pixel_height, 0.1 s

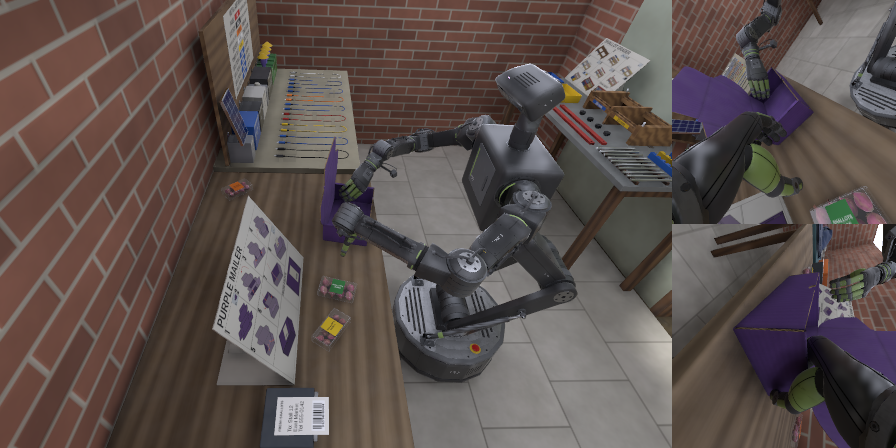R 76 871 1101, -69 72 5, -10 -3 -99, 33, tips 15 23 125, 21 71 126, 4 70 125, -12 72 121, -28 73 110. L 64 785 756, -15 99 3, -22 0 -98, 68, tips 15 -5 124, 21 -89 125, 4 -88 125, -12 -88 122, -28 -91 109. Base. Camera 905, 3 68 73, 100 -4 0

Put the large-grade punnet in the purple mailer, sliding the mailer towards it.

R345194034500500500499t500500500i500500500m500500500r500499500l500500500 L344254115502501508499t500500500i500500500m500500500r500500500l500501500 B500500500
